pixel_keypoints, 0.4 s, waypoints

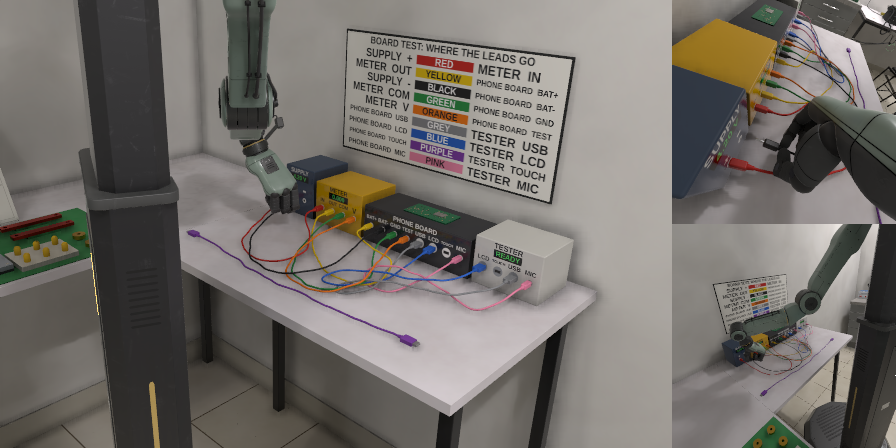R -132 -36 1684, 4 74 67, 59 52 -61, 0, tips 22 43 129, 25 62 131, 8 53 81, -13 50 72. Base. Camera 643, 3 -93 -38

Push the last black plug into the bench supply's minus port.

R454415514451472508455478508t501504498i501496498m500500500r500500500
